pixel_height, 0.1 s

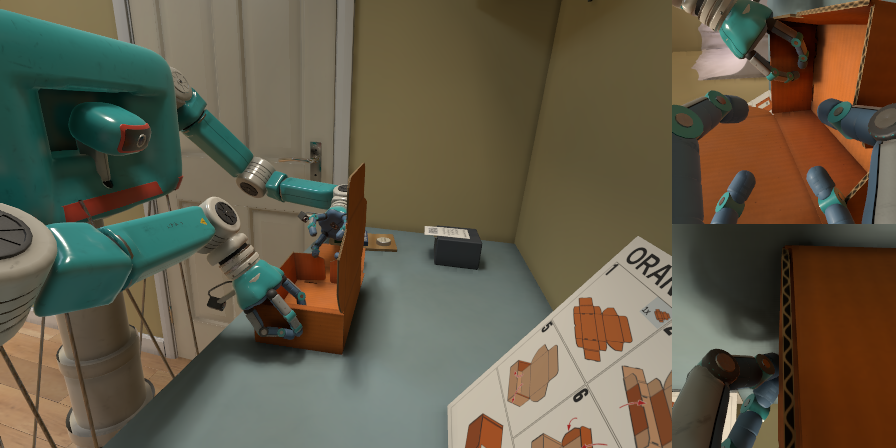R -61 337 484, 61 79 -9, 66 -44 61, 9, tips 0 -9 121, 15 0 119, 0 13 121, -11 0 122. L -12 267 689, -21 23 -95, -66 68 31, 62, tips 0 37 122, 39 0 123, 0 -38 123, -32 0 122. Base. Camera 373, 1 30 95, 100 -2 0

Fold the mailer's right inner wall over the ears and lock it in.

R293328035500500500491t498517489i474500480m494471479r532500472 L326245103500500501514t500510501i506500500m500494500r484500501 B500500500
